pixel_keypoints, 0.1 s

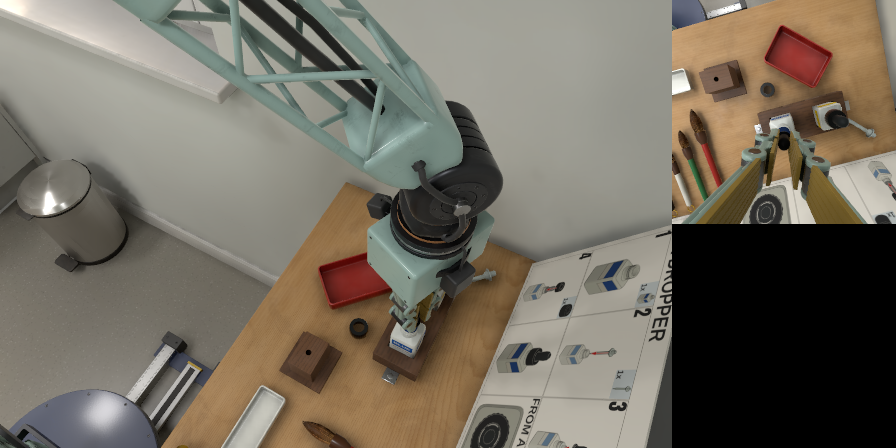R 116 130 732, 5 55 84, 80 -53 29, 16. Camera 1689, -4 -55 -83

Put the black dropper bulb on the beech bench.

R600584487581647491597631486
